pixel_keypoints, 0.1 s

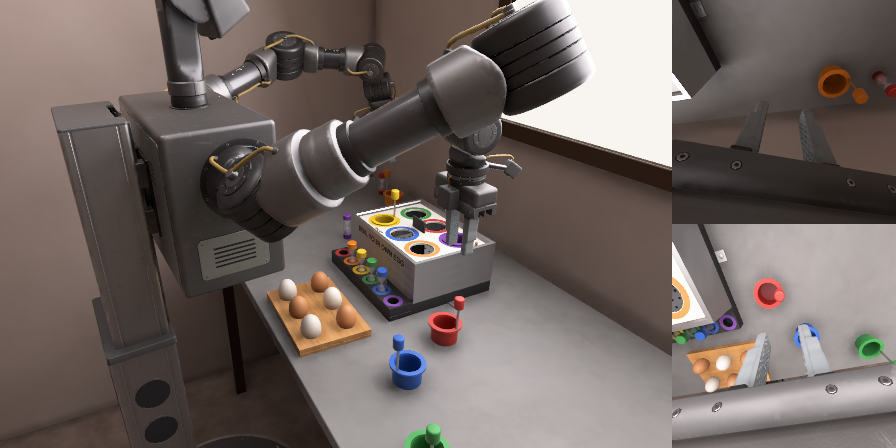R 222 34 882, 2 90 43, 43 39 -82, 33. L 164 -204 1468, 22 88 42, -3 -43 90, 36. Base. Camera 1459, -2 -90 -43

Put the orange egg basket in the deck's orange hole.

R628433500 L544338533549388535557396538 B500500500
